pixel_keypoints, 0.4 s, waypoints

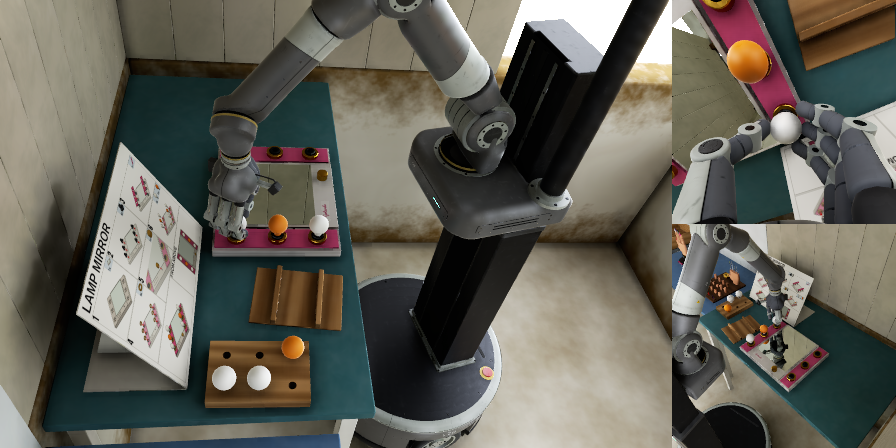R -223 -11 1330, -11 68 73, -41 64 -65, 40, tips 0 -30 176, 30 24 177, 0 33 179, -30 23 177. Base. Camera 1923, 11 -67 -73

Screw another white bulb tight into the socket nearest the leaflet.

R401435500412491489392494511t500501500i500503500m500494499r500503500 B500500500
